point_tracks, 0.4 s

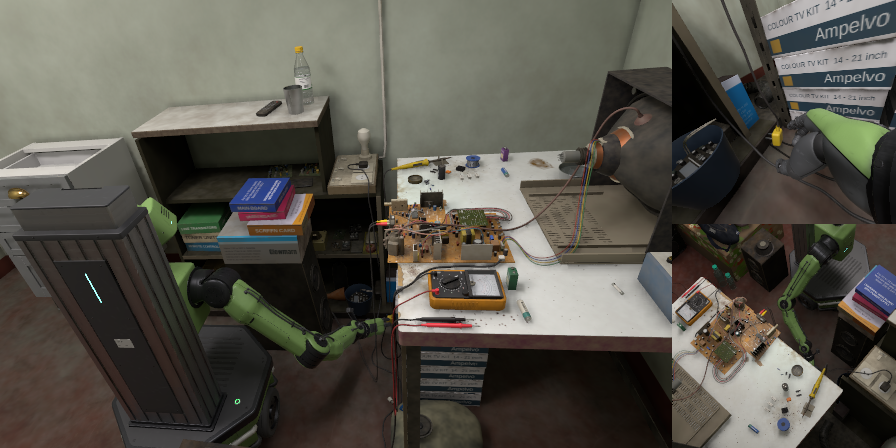R 152 422 1724, -7 21 98, 99 -10 9, 46, tips 16 43 123, 23 119 118, 4 89 116, -10 40 66. Camera 1380, -10 -84 -53
0: (375.2, 323.2, 1.607)
1: (363.0, 323.1, 1.721)
2: (378.3, 321.3, 1.727)
3: (0.016, 0.043, 0.123)
4: (0.023, 0.119, 0.118)
5: (0.004, 0.089, 0.116)
6: (-0.010, 0.040, 0.066)

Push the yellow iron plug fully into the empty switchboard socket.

0: (375.8, 329.5, 1.627)
1: (363.2, 329.0, 1.741)
2: (379.3, 327.1, 1.747)
5: (0.004, 0.099, 0.120)
6: (-0.010, 0.040, 0.065)
